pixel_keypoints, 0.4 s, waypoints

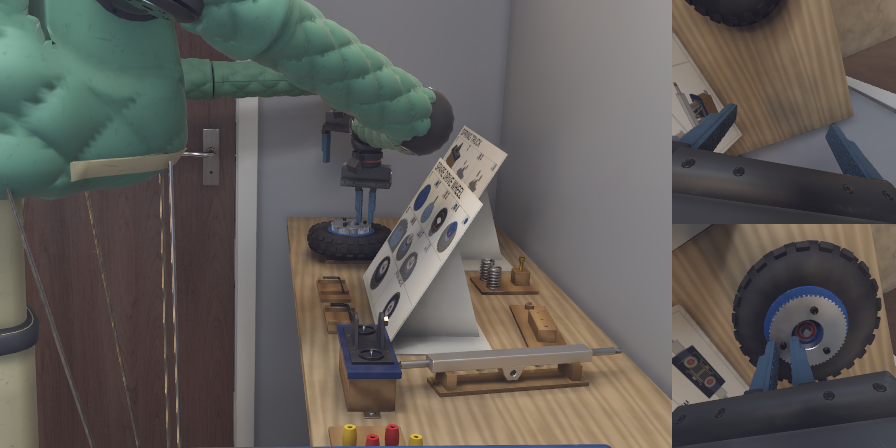R 66 -15 2078, -3 97 24, -99 -7 15, 15. L 28 -158 2280, -3 97 25, -85 -16 50, 110. Base. Camera 591, 3 -97 -25

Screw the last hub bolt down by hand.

R530411500533486506522490494 L512333500
